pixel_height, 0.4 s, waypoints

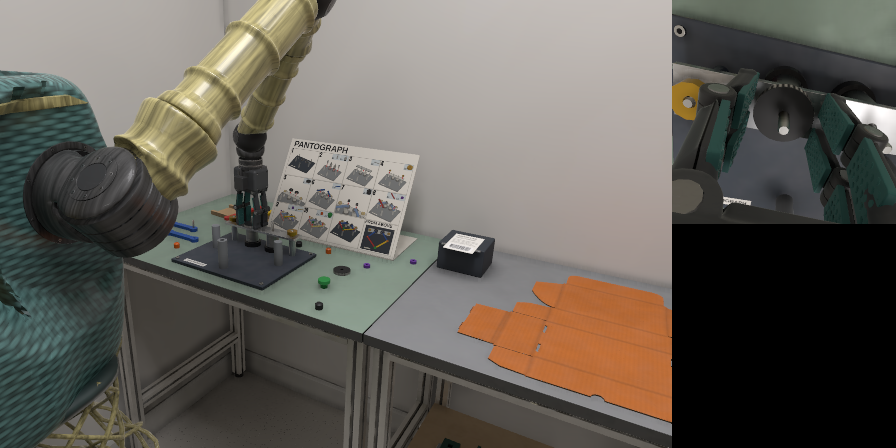R -220 477 1335, 0 100 -1, 82 0 -57, 49. Base. Camera 563, 1 34 94, 100 -3 0

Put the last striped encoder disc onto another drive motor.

R251215094500499499507 B500500500
